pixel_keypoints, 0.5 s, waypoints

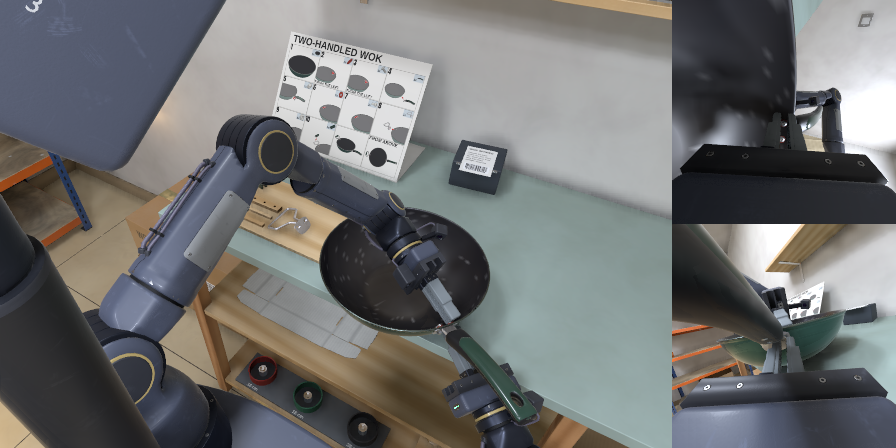R 201 190 805, -35 -80 49, 91 -15 39, 7. L 197 156 815, 49 79 -36, 15 -49 -86, 9. Base. Camera 746, 0 -74 -67

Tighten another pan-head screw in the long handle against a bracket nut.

R650763502609663503620658500 L576552497616635499611641494 B500500500
